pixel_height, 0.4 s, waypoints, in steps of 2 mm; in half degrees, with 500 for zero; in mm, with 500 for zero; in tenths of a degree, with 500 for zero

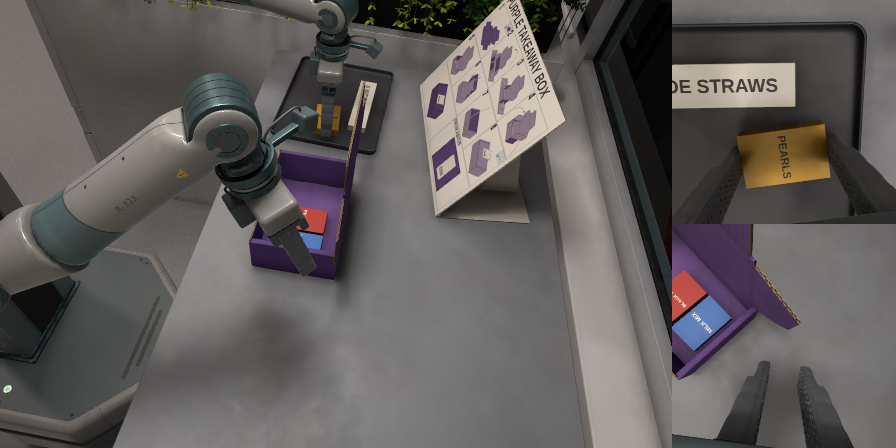R -12 584 393, 31 95 1, 48 -15 -87, 30. L 33 747 883, 0 100 0, -8 0 -100, 84. Base. Camera 1565, 5 79 61, 100 -7 0

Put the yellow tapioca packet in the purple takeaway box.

R298255491 L328110420500500500498 B500500500
